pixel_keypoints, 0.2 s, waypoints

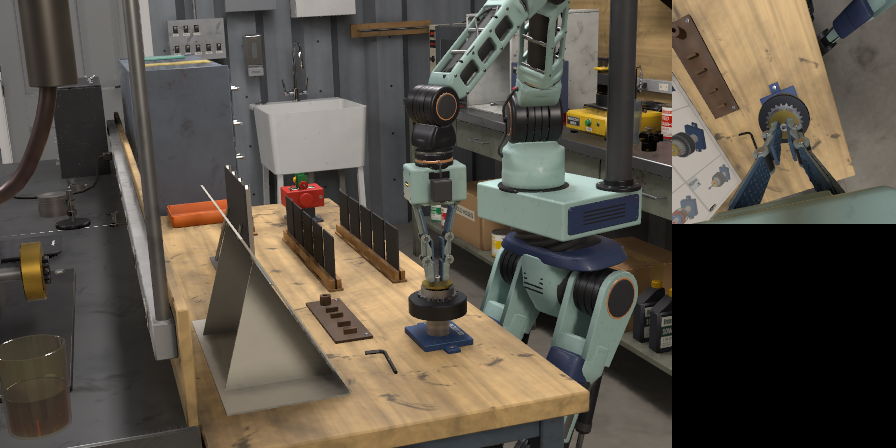R 173 76 1503, 5 97 24, 99 -9 14, 11. Base. Camera 1419, -5 -97 -24

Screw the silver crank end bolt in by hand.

R597464499592564505606567493 B500500500
